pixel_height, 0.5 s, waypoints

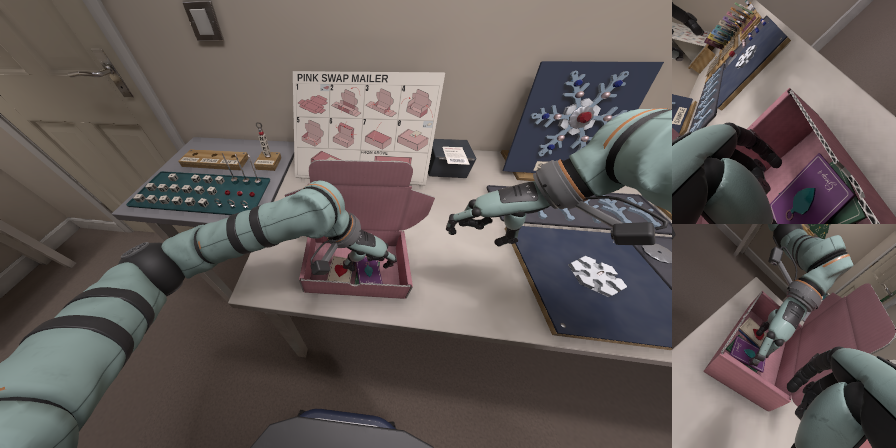R 229 313 232, 0 100 0, -95 0 32, 40, tips 13 3 98, 12 76 98, 5 36 62. L 59 430 242, 0 100 0, -100 0 -7, 41, tips 13 -4 97, 13 -76 98, 5 -38 58. Base. Camera 465, -2 76 65, 100 3 0

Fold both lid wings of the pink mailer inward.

R474237152500500500499t500501499i500500500m500500500 L339247112499490500499t500500500i500500500m500501504 B500500500
